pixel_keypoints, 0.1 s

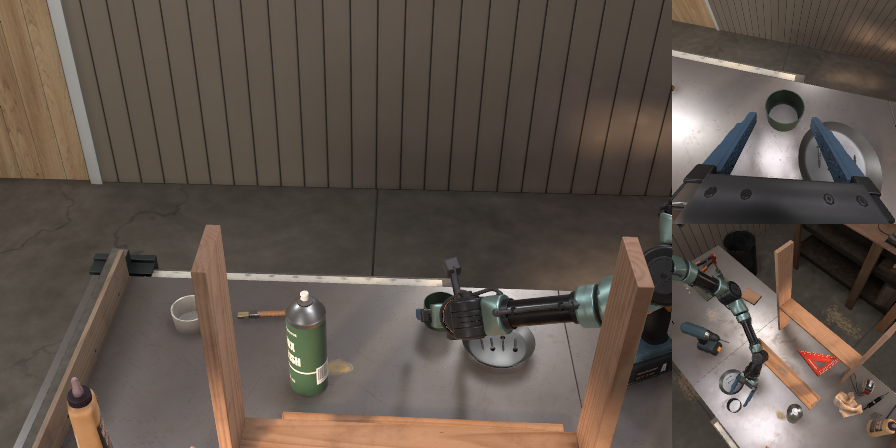R 197 160 1525, -3 7 100, 100 -6 4, 80. Camera 1113, -2 -79 -61

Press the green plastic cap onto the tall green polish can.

R618627520578631517631625519
